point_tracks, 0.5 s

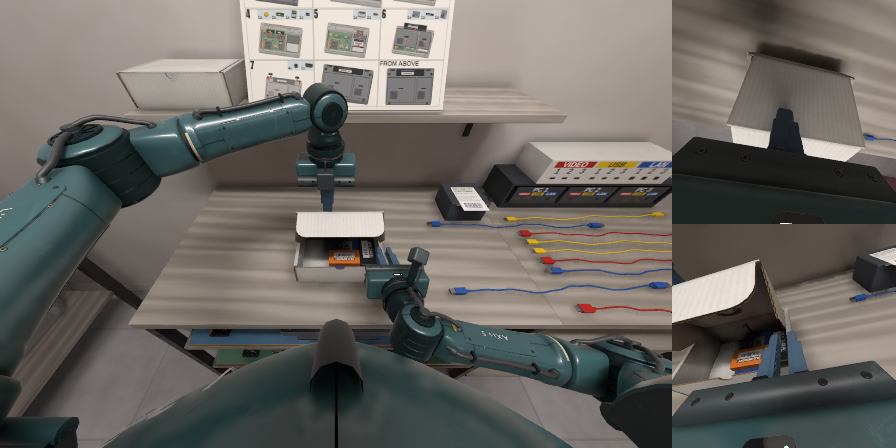R 110 68 514, -2 -43 90, 100 0 2, 11. L -19 -39 508, 0 71 70, 100 0 -1, 0. Base. Head 0 45. Camera 1315, 0 -71 -71
0: (397.2, 289.1, 0.406)
1: (376.3, 252.5, 0.514)
2: (389.7, 252.4, 0.515)
10: (325.0, 157.2, 0.424)
11: (331.2, 205.7, 0.508)
12: (322.3, 205.7, 0.508)
base: (0.000, 0.000, 0.000)
head: (0.001, 0.785)

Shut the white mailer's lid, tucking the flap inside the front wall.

0: (392.7, 285.9, 0.378)
1: (373.6, 258.3, 0.494)
2: (382.6, 257.3, 0.494)
10: (325.0, 157.2, 0.423)
11: (331.2, 205.7, 0.508)
12: (322.3, 205.7, 0.508)
head: (0.003, 0.784)
